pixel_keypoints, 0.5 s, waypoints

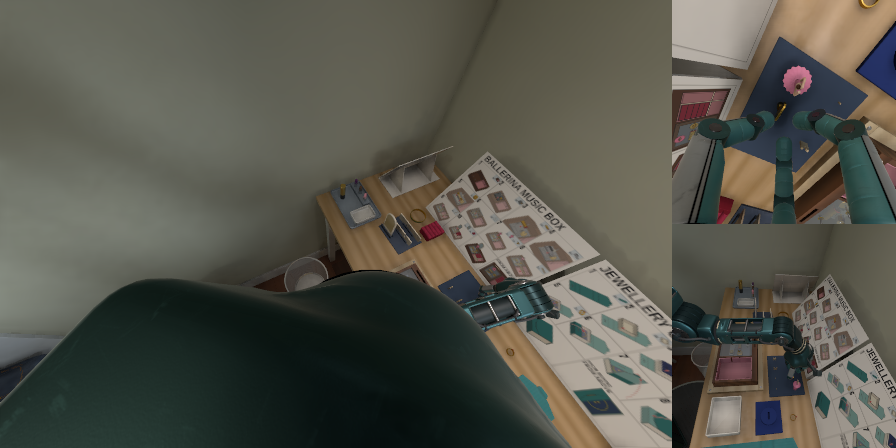R 504 252 727, 0 48 88, -90 37 -20, 24, tips 0 -21 152, 17 10 152, -17 10 152. Base. Camera 1607, 0 -48 -88

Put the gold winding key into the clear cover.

R670606550651613542643619545i500500500m500500500 B500500500
